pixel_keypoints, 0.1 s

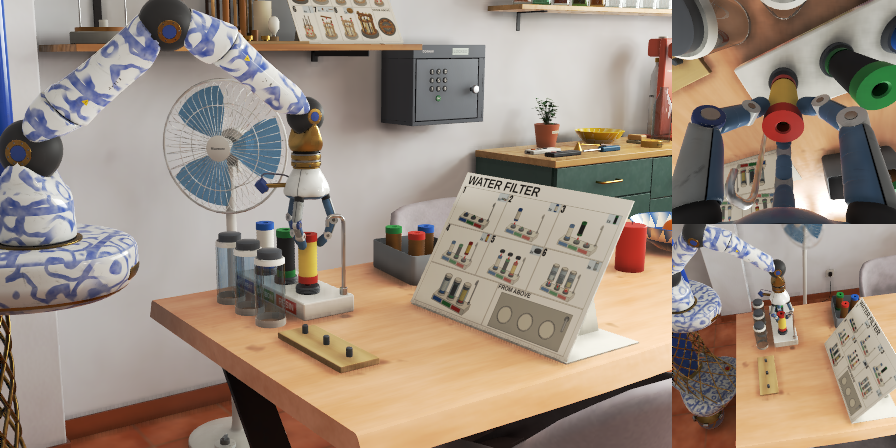R -58 33 1699, 1 98 20, 35 -19 92, 33, tips 0 -25 146, 21 12 146, -21 12 146. Base. Camera 519, 0 -98 -20

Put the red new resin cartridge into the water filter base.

R470441501468532505474526497t500521490i474483483m526487484 B500500500
